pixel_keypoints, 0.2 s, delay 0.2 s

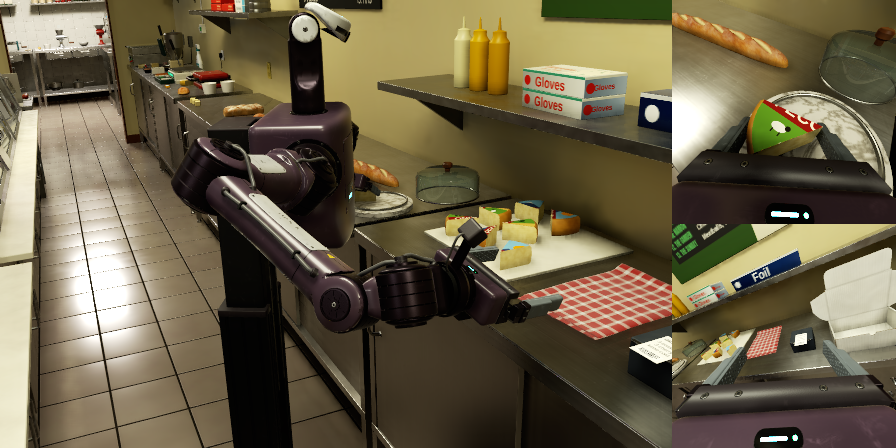R 251 73 926, 81 -5 59, 53 50 -68, 110. L 93 -112 2258, 49 26 83, 83 15 -53, 93. Base. Camera 688, -5 -94 -33

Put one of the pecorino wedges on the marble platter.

R620592500 L510432500543452498511446501 B500500500
